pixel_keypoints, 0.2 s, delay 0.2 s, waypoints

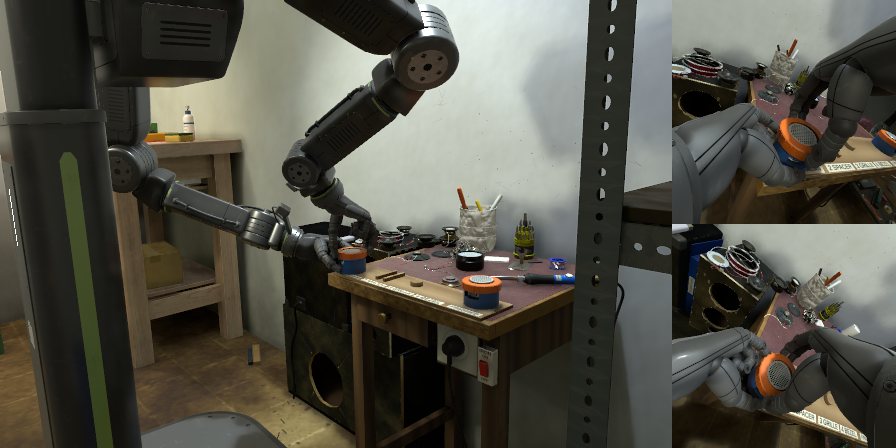R 30 50 1036, 4 98 19, 89 -12 44, 57, tips 12 5 104, 19 74 105, 5 74 105, -8 36 47, -18 35 43. L 27 81 1048, 61 54 -58, -74 15 -65, 32, tips 13 -9 105, 13 -68 105, 5 -38 53, -9 -36 47, -18 -35 43. Base. Camera 858, -4 -98 -19

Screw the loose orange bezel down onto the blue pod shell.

R512446502506546474522529527t501488499i500510500m500510500r500499503l500499502 L477510499506563504519557495t502478497i501523495m500500500r500501500l500500500 B500501500
